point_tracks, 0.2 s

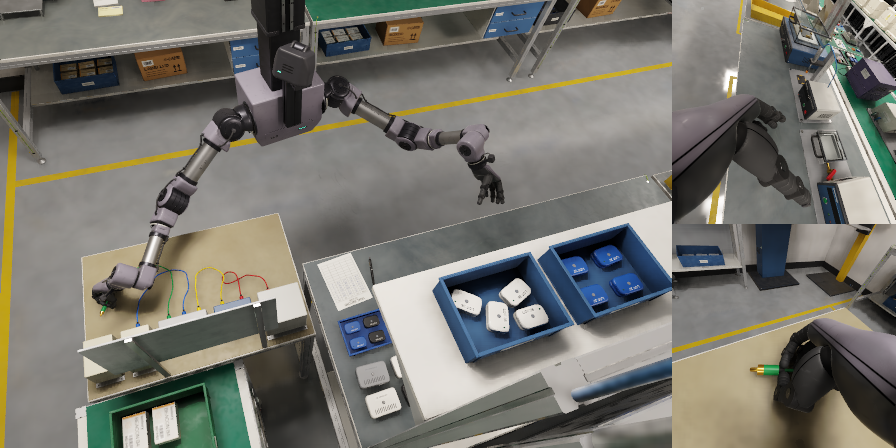R -838 298 1566, -15 81 57, -87 -38 31, 0, tips 16 35 108, 22 54 109, 5 44 74, -11 40 66, -27 38 60. L 556 -83 1546, 0 99 11, -82 6 -57, 96, tips 15 12 123, 26 -106 124, 5 -106 125, -16 -106 122, -40 -102 103. Base. Camera 1561, 9 -51 -85
0: (100.3, 280.4, 1.498)
1: (107.6, 305.8, 1.563)
2: (103.7, 303.4, 1.569)
3: (0.016, 0.035, 0.108)
4: (0.022, 0.054, 0.109)
5: (0.005, 0.044, 0.074)
6: (-0.011, 0.040, 0.066)
7: (-0.027, 0.038, 0.060)
10: (490.6, 166.5, 1.532)
11: (478.9, 200.5, 1.513)
12: (498.8, 199.6, 1.579)
13: (0.015, 0.012, 0.123)
14: (0.026, -0.106, 0.124)
15: (0.005, -0.106, 0.125)
16: (-0.016, -0.106, 0.122)
17: (-0.040, -0.102, 0.103)
base: (0.000, 0.000, 0.000)

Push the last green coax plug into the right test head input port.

0: (100.6, 280.4, 1.499)
1: (107.9, 305.7, 1.564)
2: (104.1, 303.4, 1.570)
3: (0.016, 0.038, 0.108)
4: (0.022, 0.050, 0.109)
6: (-0.012, 0.040, 0.066)
7: (-0.027, 0.038, 0.059)
10: (490.6, 166.5, 1.532)
11: (479.0, 200.6, 1.513)
12: (498.9, 199.6, 1.579)
14: (0.026, -0.105, 0.124)
